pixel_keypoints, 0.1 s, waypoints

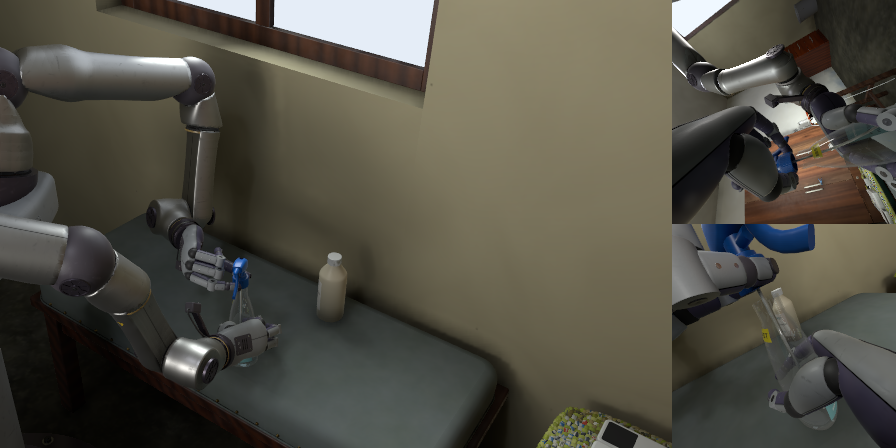R -199 209 1402, -31 2 95, 94 -12 31, 39, tips 22 38 136, 24 71 139, 5 116 138, -18 116 134. L -183 103 1299, 93 32 -17, 27 -28 92, 3, tips 16 -31 136, 24 -70 138, 6 -32 79, -11 -28 70. Camera 989, 7 -84 -53

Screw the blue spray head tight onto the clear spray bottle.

R413664499391656501413650498t501514496i499490498r500500500 L347551503405580501401584505t504483495i499517494m500500500r500500500
